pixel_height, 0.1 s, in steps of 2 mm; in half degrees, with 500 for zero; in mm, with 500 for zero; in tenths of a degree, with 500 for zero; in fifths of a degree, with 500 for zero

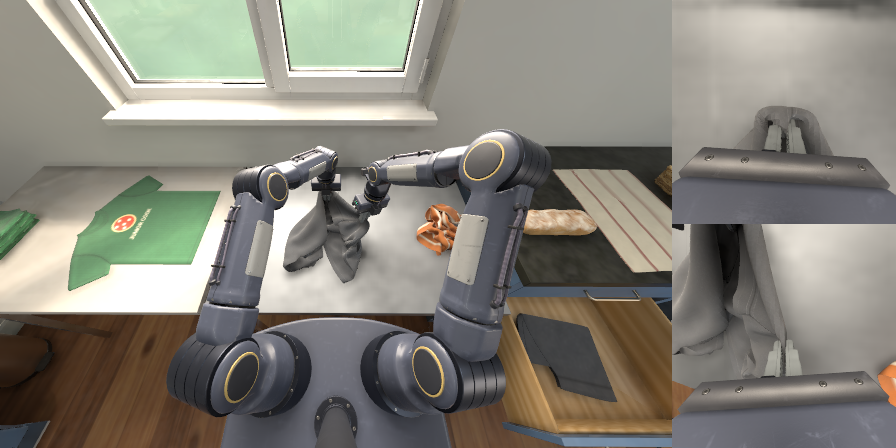R 99 654 478, -16 99 0, 91 14 38, 4. L -37 703 625, 0 99 14, 100 0 0, 6. Base. Head 0 55. Camera 1110, 0 82 57, 100 0 0

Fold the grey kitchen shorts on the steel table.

R368215226504488494496 L326196203500500500501 B500500500 E499500
